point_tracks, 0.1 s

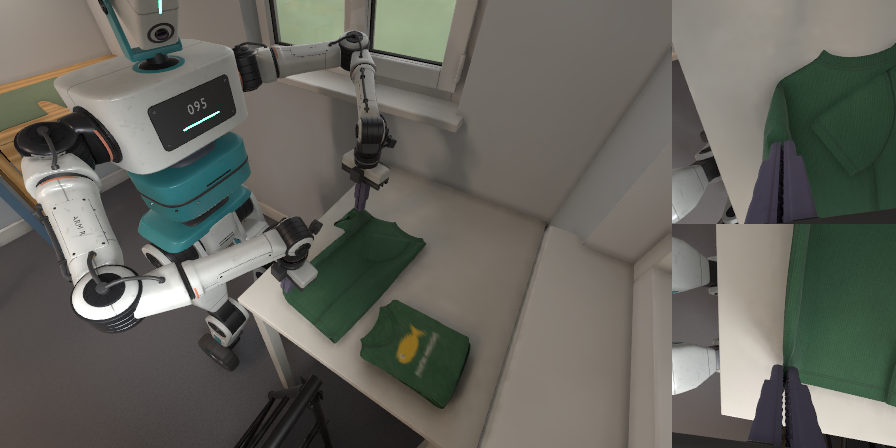R -129 163 814, -18 54 82, 71 65 -27, 4. L 73 -55 939, -4 66 75, 73 53 -42, 2. Base. Camera 1507, -1 -70 -72
0: (288.9, 265.3, 0.715)
1: (283.0, 281.5, 0.817)
2: (289.2, 288.0, 0.810)
10: (363.3, 174.2, 0.849)
11: (361.7, 206.6, 0.935)
12: (356.3, 203.0, 0.944)
base: (0.000, 0.000, 0.000)

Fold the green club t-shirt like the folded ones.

0: (293.7, 268.9, 0.708)
1: (285.2, 282.8, 0.811)
2: (291.9, 290.1, 0.805)
10: (374.0, 178.7, 0.830)
11: (370.8, 211.0, 0.916)
12: (365.6, 207.6, 0.925)
